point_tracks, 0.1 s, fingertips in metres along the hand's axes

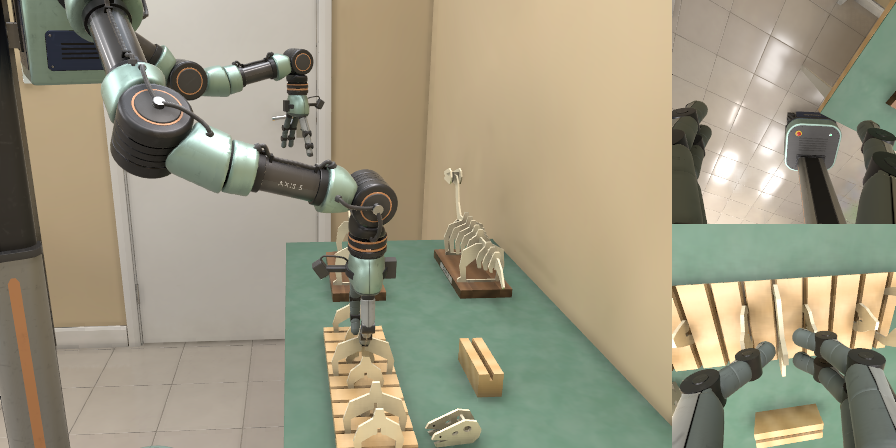R 45 175 1005, -1 91 42, -7 -42 91, 15, tips 0 -16 145, 12 16 147, -12 15 146. L -107 -219 1755, -1 95 30, 48 27 -83, 126, tips 0 75 145, 12 -74 147, -12 -74 147. Base. Camera 568, 1 -95 -30
0: (365.4, 265.5, 0.955)
1: (364.0, 336.7, 0.989)
2: (361.7, 324.4, 1.021)
3 thumb: (0.000, -0.016, 0.145)
4 index: (0.012, 0.016, 0.147)
5 middle: (-0.012, 0.015, 0.146)
10: (296.7, 103.0, 1.718)
11: (308.6, 150.3, 1.694)
12: (286.4, 141.7, 1.816)
13 thumb: (0.000, 0.075, 0.145)
14 index: (0.012, -0.074, 0.147)
15 middle: (-0.012, -0.074, 0.147)
base: (0.000, 0.000, 0.000)

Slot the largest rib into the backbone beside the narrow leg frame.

0: (365.0, 267.8, 0.955)
1: (363.5, 338.9, 0.989)
2: (361.2, 326.5, 1.021)
5 middle: (-0.012, 0.016, 0.146)
10: (296.6, 103.0, 1.718)
11: (308.5, 150.2, 1.694)
12: (286.4, 141.6, 1.815)
